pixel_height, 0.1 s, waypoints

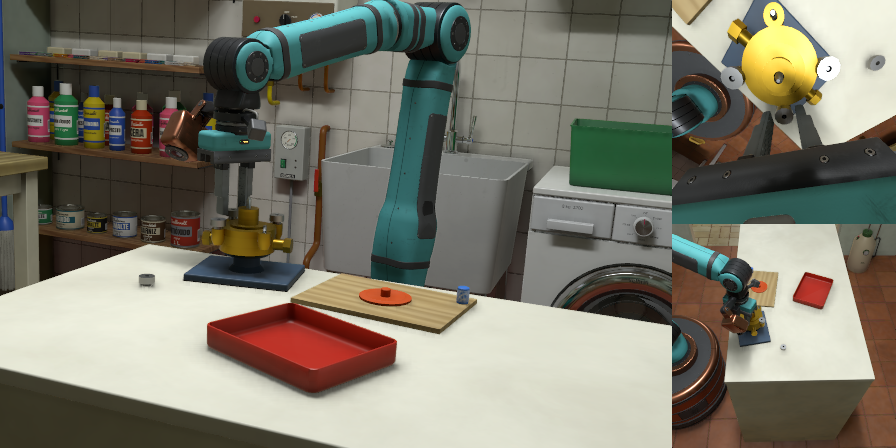R -152 248 1275, 0 100 0, -74 0 -67, 30. Camera 351, 1 21 98, 100 -6 0

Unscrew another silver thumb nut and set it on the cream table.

R232205103500566500500
